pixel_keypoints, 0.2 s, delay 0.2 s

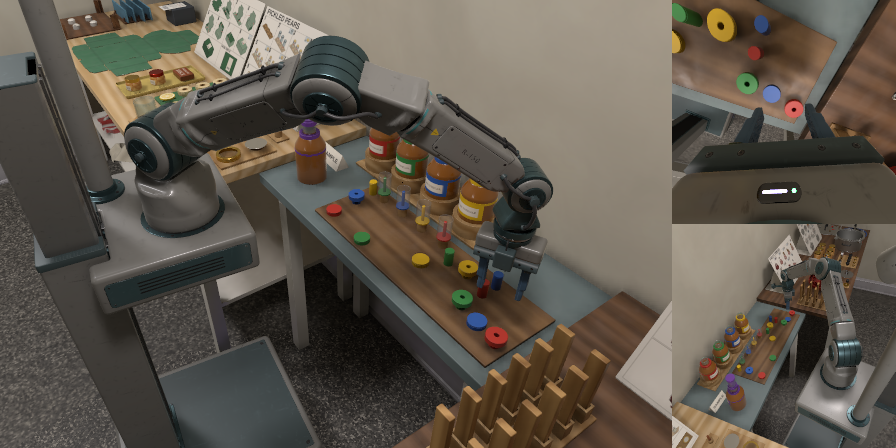R 304 115 973, 2 79 61, 87 29 -40, 60. Base. Camera 816, -2 -79 -61

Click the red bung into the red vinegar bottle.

R672577500639638498682658501 B500500500
